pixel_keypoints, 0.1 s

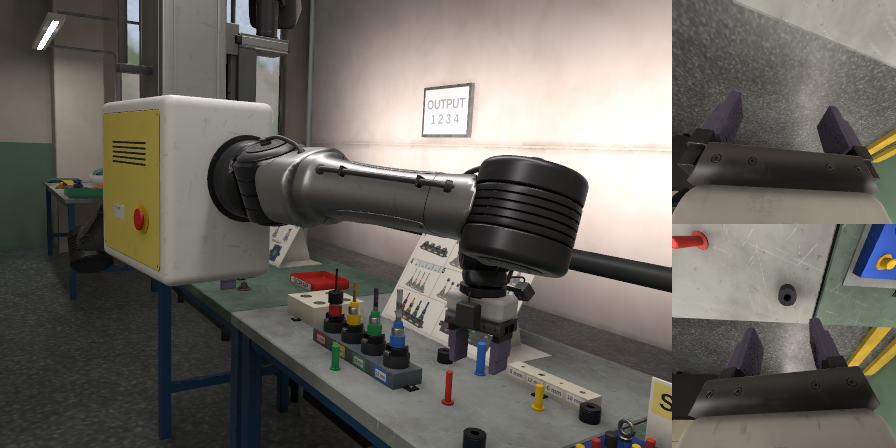R 220 207 883, -4 99 13, 71 12 -70, 58. L -298 142 1444, -4 99 13, 62 13 -78, 94. Base. Camera 458, 4 -99 -13

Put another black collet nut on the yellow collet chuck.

R646631498618732496664754501 L383512500 B500500500
